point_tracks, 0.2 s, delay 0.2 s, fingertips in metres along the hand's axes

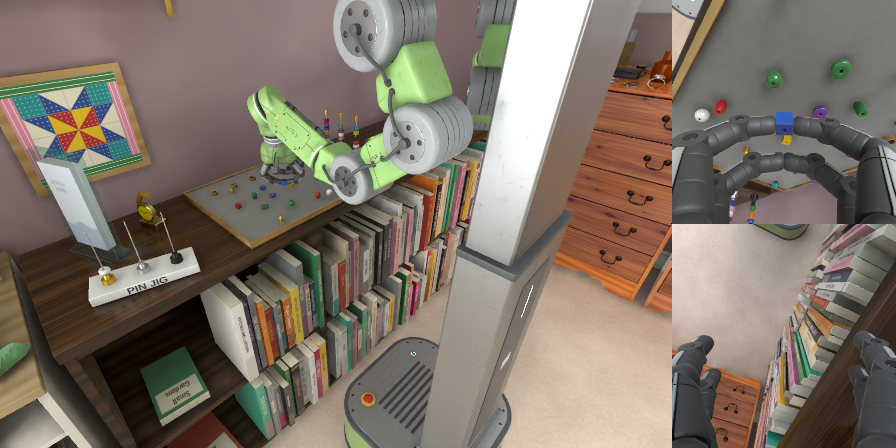R 482 -301 1271, 3 83 55, -93 -18 32, 126, tips 18 -74 147, 18 74 147, -18 74 147, -18 -74 147. L -144 -129 1045, 5 56 82, -100 0 5, 10, tips 18 13 130, 18 -13 130, -18 -6 130, -18 6 130. Base. Camera 549, -3 -83 -55
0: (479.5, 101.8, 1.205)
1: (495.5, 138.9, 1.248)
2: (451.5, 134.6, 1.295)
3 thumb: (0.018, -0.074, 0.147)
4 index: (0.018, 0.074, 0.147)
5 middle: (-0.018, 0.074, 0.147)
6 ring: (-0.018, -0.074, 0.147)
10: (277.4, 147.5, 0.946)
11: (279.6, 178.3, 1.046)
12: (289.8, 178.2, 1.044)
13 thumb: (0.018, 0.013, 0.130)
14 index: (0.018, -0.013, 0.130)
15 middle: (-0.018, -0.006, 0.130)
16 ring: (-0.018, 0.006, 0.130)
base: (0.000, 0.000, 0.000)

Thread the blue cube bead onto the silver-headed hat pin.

10: (243.5, 148.4, 0.881)
11: (248.4, 181.5, 0.979)
12: (255.9, 181.0, 0.981)
13 thumb: (0.018, 0.008, 0.128)
14 index: (0.018, -0.006, 0.127)
15 middle: (-0.018, 0.001, 0.126)
16 ring: (-0.018, -0.001, 0.126)
